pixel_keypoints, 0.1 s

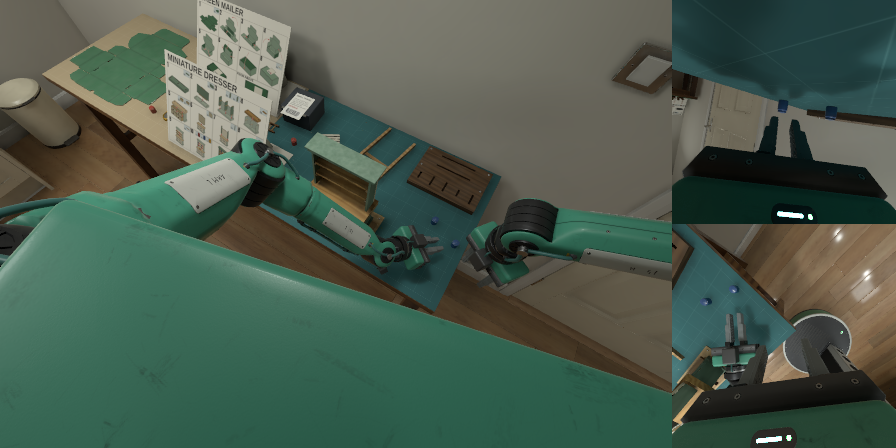R 305 100 672, 0 46 89, 37 83 -42, 50. L 285 59 876, 87 -4 50, -29 -85 44, 18. Base. Camera 851, 0 -46 -89

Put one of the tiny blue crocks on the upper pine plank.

R664535499 L564537520593524519599541519 B500500500
